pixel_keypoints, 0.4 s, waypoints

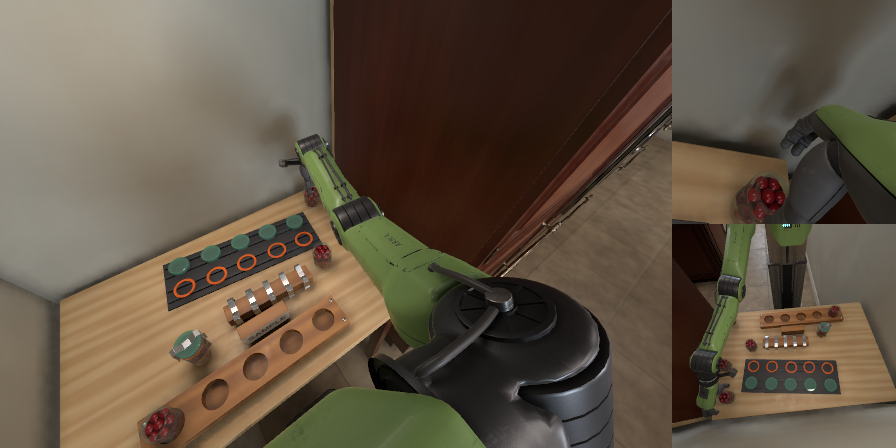R -99 -150 883, 0 64 77, -17 -75 63, 85, tips 15 -4 124, 24 96 125, 6 96 125, -10 40 66. Base. Camera 698, 0 -64 -77

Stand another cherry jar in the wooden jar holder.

R471396512475452515473426507t500505500i500495500m500495500r500500499 B500500500
